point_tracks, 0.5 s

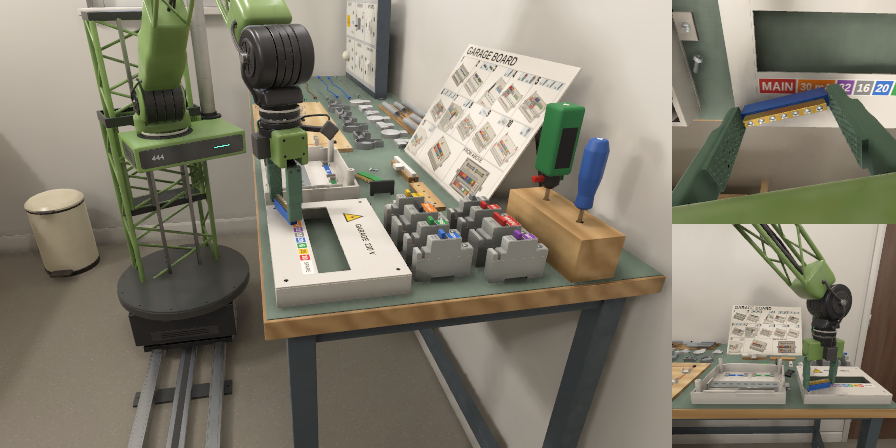R -87 -31 792, 0 89 45, 44 40 -80, 79. Base. Camera 377, 0 -90 -45
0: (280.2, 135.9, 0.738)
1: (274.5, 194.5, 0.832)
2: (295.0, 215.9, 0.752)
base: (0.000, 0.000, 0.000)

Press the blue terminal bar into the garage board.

0: (280.2, 135.8, 0.738)
1: (275.3, 195.2, 0.828)
2: (294.1, 214.8, 0.755)
